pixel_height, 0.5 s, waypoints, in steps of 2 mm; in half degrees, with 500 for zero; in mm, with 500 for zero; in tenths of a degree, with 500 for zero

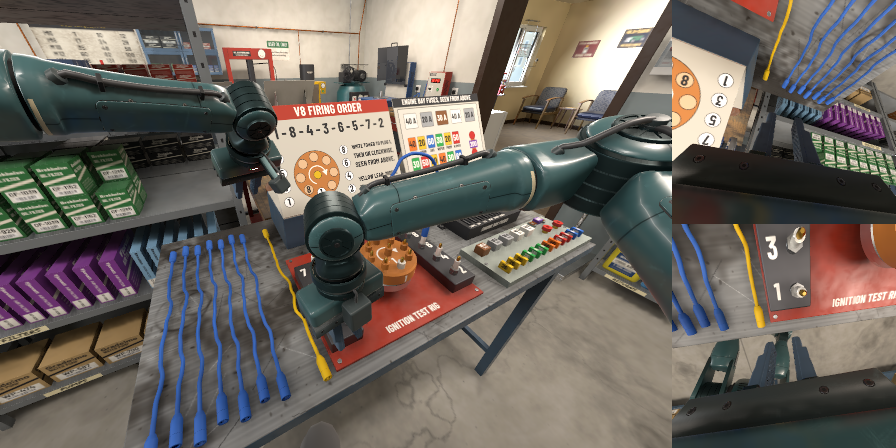R 18 351 212, 11 99 -1, 83 -9 54, 23. L -195 222 467, -35 81 47, -80 1 -60, 23. Base. Camera 1341, 0 55 83, 100 0 0

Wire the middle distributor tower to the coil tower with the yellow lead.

R323372470499514490500 L241188555515527509500 B500500500
